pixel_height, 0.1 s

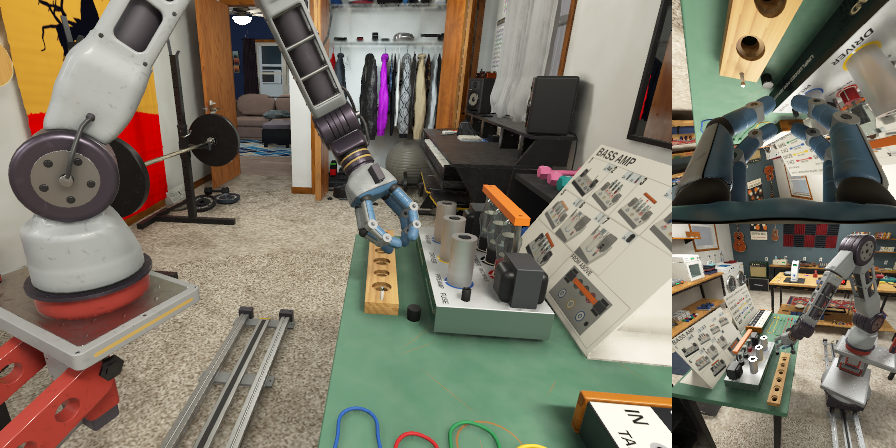R 117 268 665, 46 75 -48, 86 -23 46, 16, tips 18 -16 146, 18 16 146, -18 16 146, -18 -16 146. Camera 391, 0 34 94, 100 -1 0

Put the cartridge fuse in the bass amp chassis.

R394246115515512508501t500500500i500501500m500501500r500499500
